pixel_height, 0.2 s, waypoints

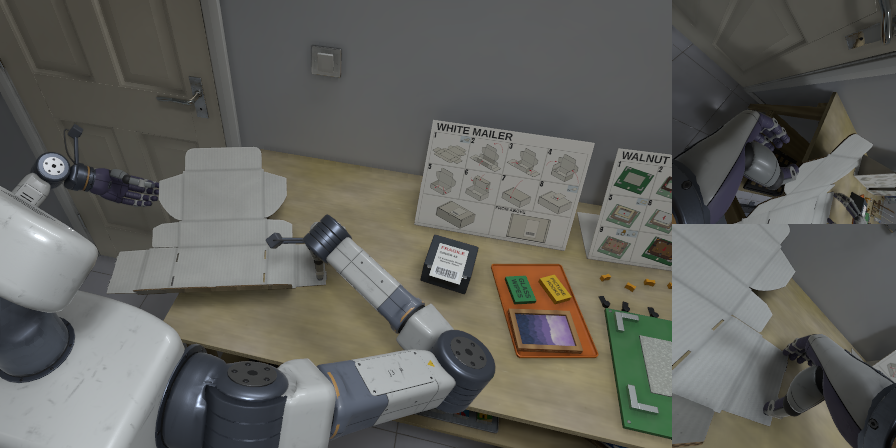R -22 875 726, 0 100 4, -2 -4 100, 81, tips 16 2 125, 21 97 125, 4 97 125, -12 98 122, -27 96 106. L -439 828 912, 98 13 -11, 2 -76 -65, 35, tips 15 -21 124, 21 -72 125, 4 -72 125, -13 -72 121, -28 -74 109. Base. Camera 894, 1 72 69, 100 -2 0

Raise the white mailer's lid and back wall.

R320258016500500500501t500499500i500500500m500500500r500500500l500502500 L152193066484492494495t500495500i500503500m500502500r500500500l500500500 B500500500
